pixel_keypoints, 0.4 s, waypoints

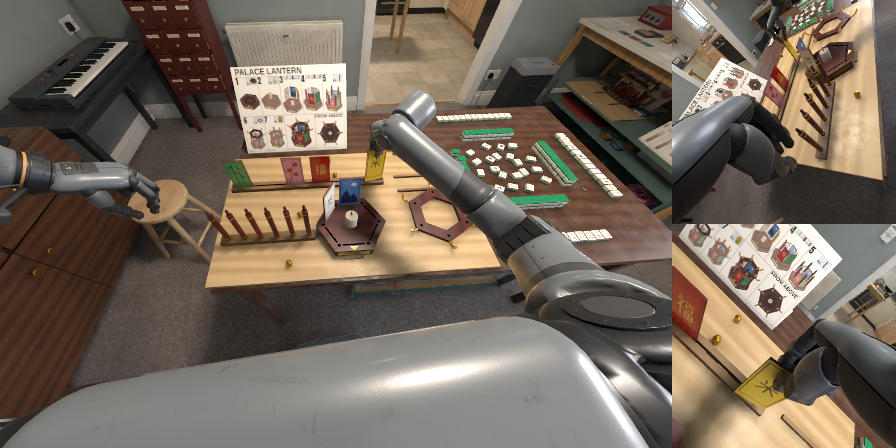R 129 -229 715, 0 52 85, -27 -82 50, 0, tips 16 38 123, 24 54 125, 6 54 124, -13 42 56. L -403 -30 470, 0 53 85, -73 58 -36, 11, tips 16 -33 124, 25 -61 125, 6 -60 124, -13 -40 66. Base. Head -8 58. Camera 646, 0 -54 -84

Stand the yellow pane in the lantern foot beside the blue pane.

R548347444542403455537398451t504530485i499483493m500485492r500500500 L256414499303483502315472497t500500500i500500500m500501500r500500499 B500500500
